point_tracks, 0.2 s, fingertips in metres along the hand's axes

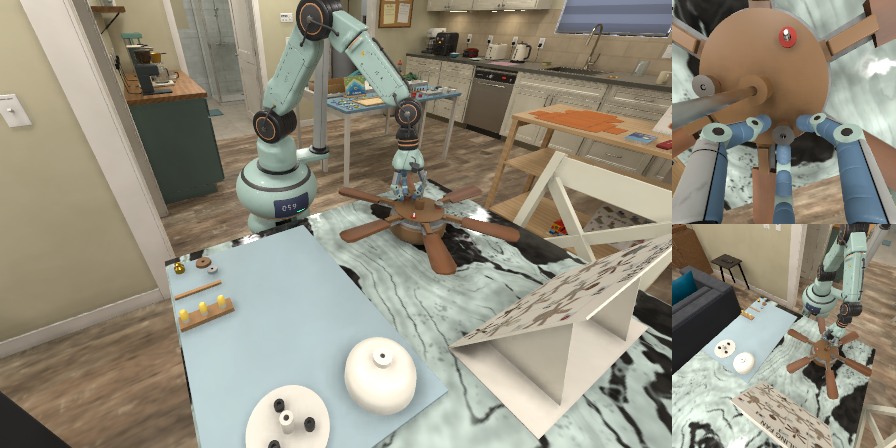R 228 -93 962, 9 89 45, -87 -15 47, 34, tips 0 -25 147, 21 12 146, -22 12 147. Base. Camera 574, 0 -82 -57
0: (406.9, 156.8, 0.908)
1: (414.7, 194.7, 0.949)
2: (398.1, 193.0, 0.974)
3 thumb: (0.000, -0.025, 0.147)
4 index: (0.021, 0.012, 0.146)
5 middle: (-0.022, 0.012, 0.147)
base: (0.000, 0.000, 0.000)

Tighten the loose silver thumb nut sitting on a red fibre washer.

0: (406.9, 156.8, 0.908)
1: (413.7, 194.6, 0.951)
2: (399.1, 193.0, 0.973)
3 thumb: (0.000, -0.019, 0.147)
4 index: (0.017, 0.009, 0.146)
5 middle: (-0.017, 0.010, 0.147)
